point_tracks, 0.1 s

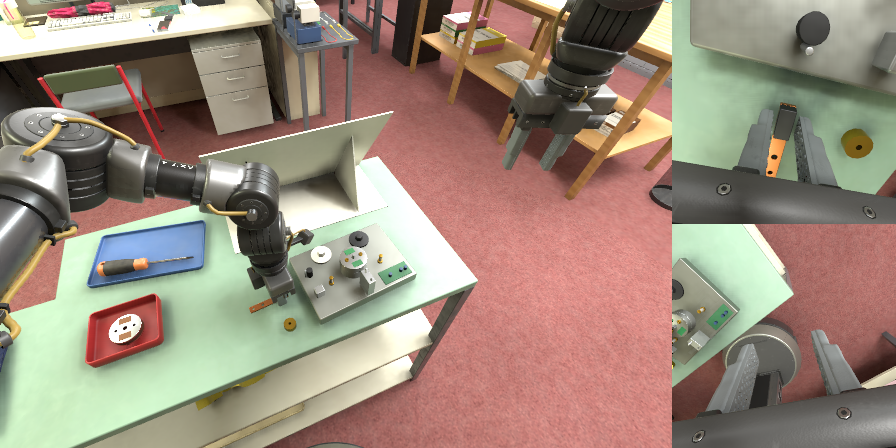R 307 -101 520, 0 66 75, 100 3 -2, 50. L -123 153 706, 0 66 75, 47 66 -58, 21. Base. Camera 649, 0 -66 -76
0: (567.9, 86.7, 0.430)
1: (505.2, 159.2, 0.521)
2: (549.5, 160.2, 0.520)
10: (269.8, 262.0, 0.616)
11: (281.8, 301.3, 0.694)
12: (274.8, 286.2, 0.718)
base: (0.000, 0.000, 0.000)

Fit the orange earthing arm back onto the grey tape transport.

0: (567.7, 86.6, 0.430)
1: (505.0, 159.2, 0.521)
2: (549.3, 160.2, 0.520)
10: (269.7, 262.0, 0.616)
11: (279.8, 297.2, 0.701)
12: (276.4, 289.9, 0.712)
